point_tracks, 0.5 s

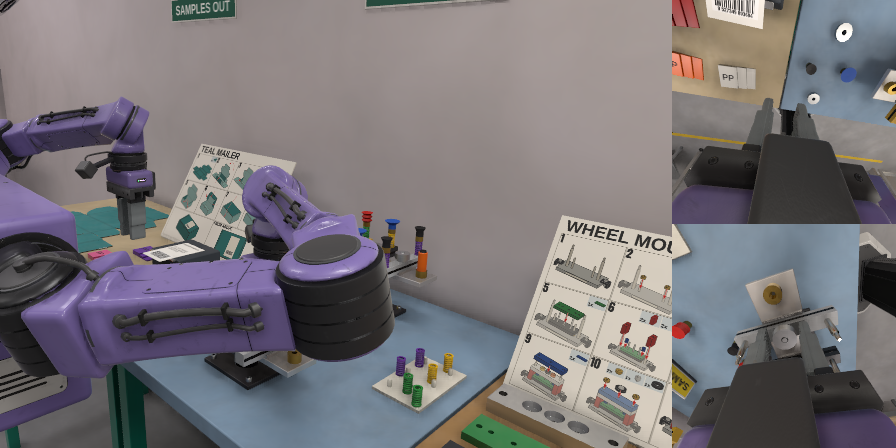R -96 162 820, -4 96 27, -76 15 -64, 38. L -398 13 1032, -4 96 27, 73 21 -65, 28. Base. Camera 477, 4 -96 -27
0: (273.9, 254.1, 0.788)
1: (288.7, 322.2, 0.838)
2: (257.6, 332.4, 0.801)
10: (127.7, 168.8, 1.000)
11: (137.9, 232.2, 1.017)
12: (126.0, 226.8, 1.048)
base: (0.000, 0.000, 0.000)

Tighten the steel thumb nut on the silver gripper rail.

0: (273.5, 254.4, 0.787)
1: (278.8, 325.7, 0.826)
2: (267.8, 329.1, 0.814)
